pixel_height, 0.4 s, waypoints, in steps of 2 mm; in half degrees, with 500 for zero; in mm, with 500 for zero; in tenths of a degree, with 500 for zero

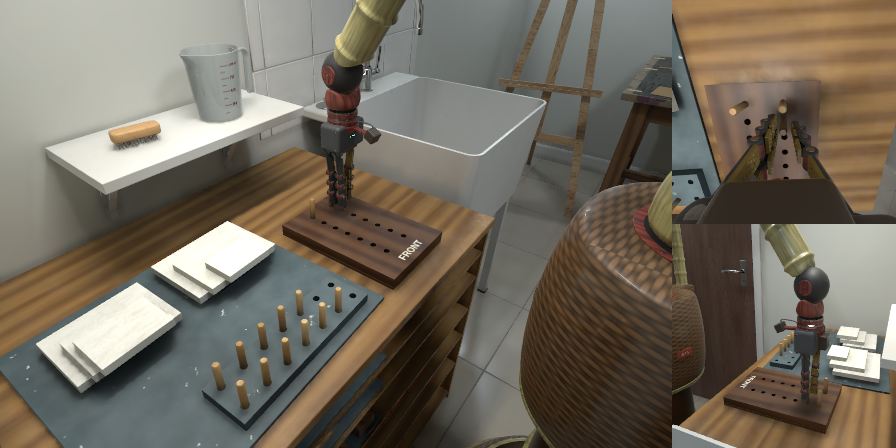R 12 495 848, 0 100 0, 62 0 79, 22. Base. Camera 1310, 0 56 83, 100 1 0

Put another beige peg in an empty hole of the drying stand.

R342179429500500500508 B500500500
